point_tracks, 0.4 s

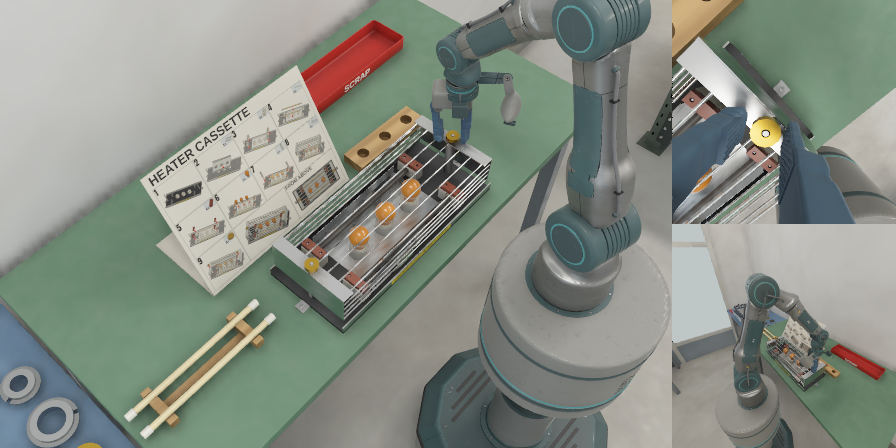R 275 -195 1625, 13 58 80, 98 7 -21, 38. Base. Camera 1347, -2 -58 -82
0: (460.5, 95.2, 1.528)
1: (446.9, 133.9, 1.631)
2: (473.7, 135.0, 1.619)
base: (0.000, 0.000, 0.000)

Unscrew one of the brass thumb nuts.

0: (459.1, 95.9, 1.528)
1: (449.6, 131.2, 1.636)
2: (462.6, 147.2, 1.599)
